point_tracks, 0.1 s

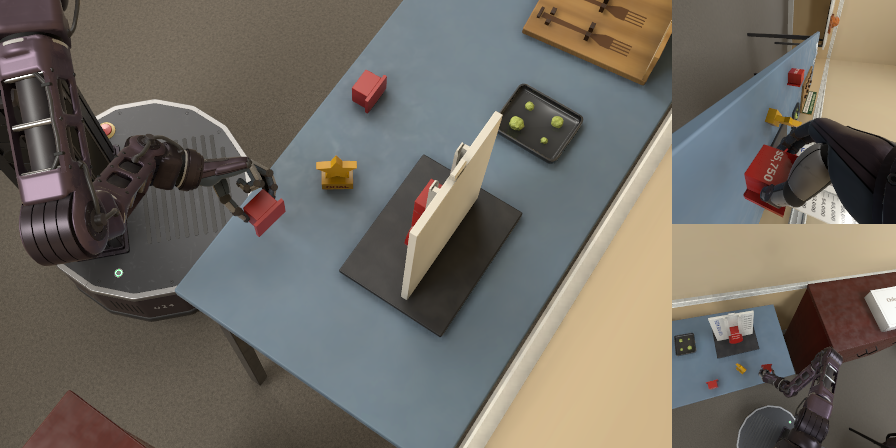R -126 -35 1397, 60 73 33, 68 -68 26, 40, tips 13 9 105, 20 62 105, 5 62 105, -8 33 51, -18 33 46. Base. Camera 1360, -3 -37 -93
0: (209.3, 145.6, 1.357)
1: (244.1, 214.3, 1.389)
2: (270.4, 189.1, 1.405)
3: (0.013, 0.009, 0.105)
4: (0.020, 0.062, 0.105)
5: (0.005, 0.062, 0.105)
6: (-0.008, 0.033, 0.051)
7: (-0.018, 0.033, 0.046)
base: (0.000, 0.000, 0.000)

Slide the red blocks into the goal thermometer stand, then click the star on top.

0: (229.4, 131.9, 1.323)
1: (267.5, 199.7, 1.357)
2: (287.7, 180.3, 1.369)
3: (0.015, 0.034, 0.100)
4: (0.019, 0.049, 0.102)
5: (0.004, 0.049, 0.101)
6: (-0.008, 0.033, 0.049)
7: (-0.018, 0.033, 0.044)
